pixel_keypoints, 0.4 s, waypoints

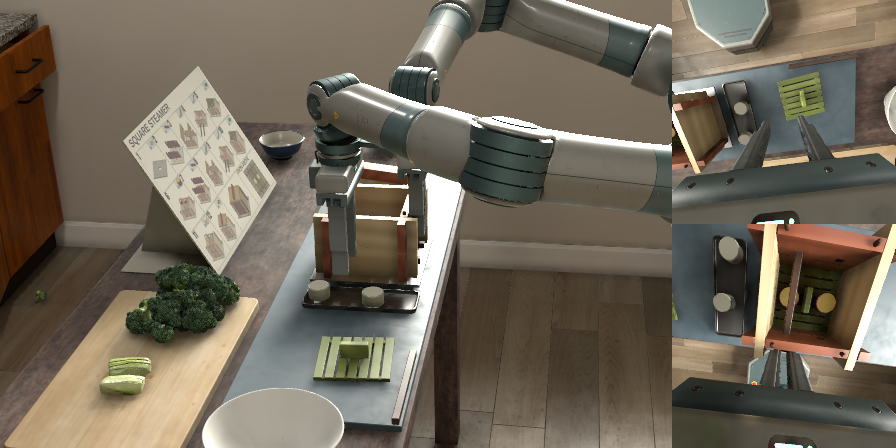R 146 5 1982, 6 90 44, 20 -44 87, 10. L 13 52 1744, 5 90 44, -21 44 -87, 51. Base. Camera 976, -5 -90 -44

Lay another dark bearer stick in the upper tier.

R580409500579511497583493503 L504444500 B500500500
